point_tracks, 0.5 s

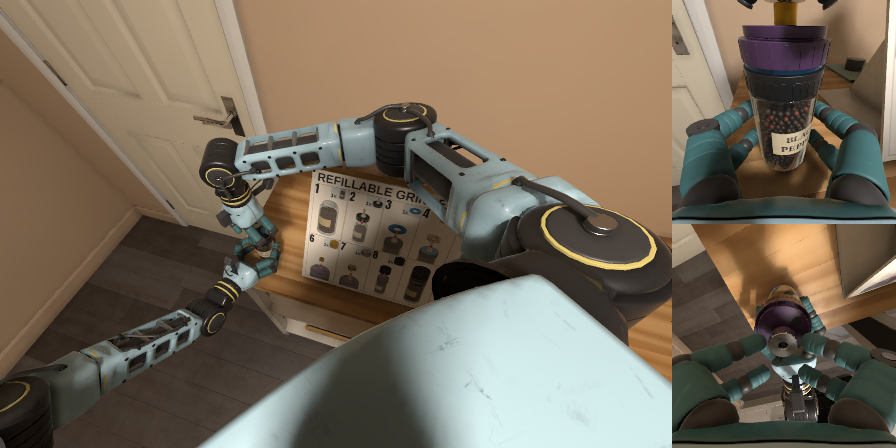R -201 24 629, -3 58 82, 80 50 -33, 29, tips 19 -23 109, 19 23 109, -19 22 109, -19 -22 109. L -191 60 708, 44 -65 63, 90 37 -24, 49, tips 18 32 131, 19 -33 131, -19 -34 131, -19 33 131. Base. Head -35 57. Camera 1556, 0 -55 -84
0: (238.3, 200.9, 0.531)
1: (244.8, 227.8, 0.637)
2: (259.0, 238.3, 0.621)
3: (0.019, -0.023, 0.109)
4: (0.019, 0.023, 0.109)
5: (-0.019, 0.022, 0.109)
6: (-0.019, -0.022, 0.109)
10: (235.0, 279.6, 0.633)
11: (275.6, 250.2, 0.700)
12: (254.5, 240.2, 0.717)
13: (0.018, 0.032, 0.131)
14: (0.019, -0.033, 0.131)
15: (-0.019, -0.034, 0.131)
16: (-0.019, 0.033, 0.131)
base: (0.000, 0.000, 0.000)
head: (-0.605, 0.992)

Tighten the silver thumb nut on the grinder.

0: (245.4, 200.5, 0.531)
1: (251.4, 237.9, 0.621)
2: (270.0, 228.1, 0.636)
6: (-0.019, -0.022, 0.108)
10: (235.5, 280.0, 0.635)
11: (273.7, 249.6, 0.704)
12: (257.2, 241.7, 0.717)
13: (0.018, 0.000, 0.121)
14: (0.020, 0.017, 0.104)
15: (-0.018, 0.017, 0.104)
16: (-0.018, -0.017, 0.103)
head: (-0.603, 0.991)
